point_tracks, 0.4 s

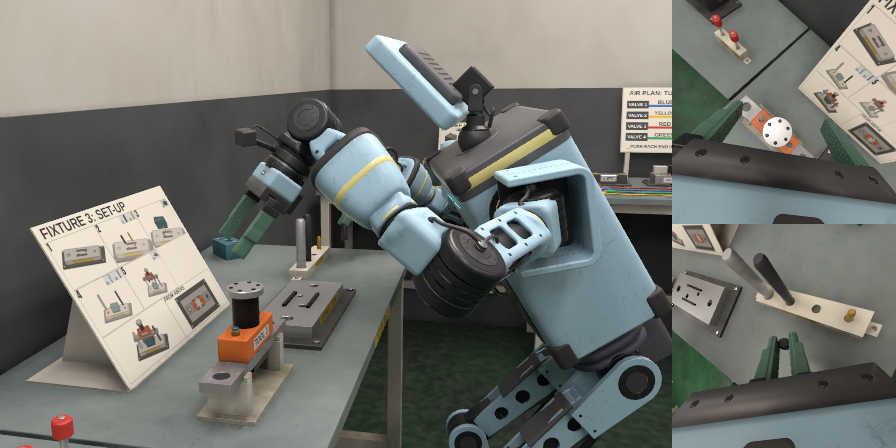R 23 -7 1759, -49 83 -26, -40 5 92, 15. L -153 23 993, -58 81 -2, -32 -21 92, 110. Base. Camera 490, -1 -98 -22
0: (365.1, 183.9, 1.790)
1: (346.3, 220.2, 1.743)
2: (341.0, 220.9, 1.775)
10: (280.3, 173.5, 0.995)
11: (226.6, 228.7, 1.053)
12: (241.9, 248.7, 0.933)
base: (0.000, 0.000, 0.000)

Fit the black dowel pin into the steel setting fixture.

0: (355.5, 197.2, 1.735)
1: (336.6, 233.0, 1.677)
2: (330.3, 233.3, 1.699)
10: (280.3, 173.6, 0.995)
11: (226.7, 228.7, 1.053)
12: (242.0, 248.8, 0.933)
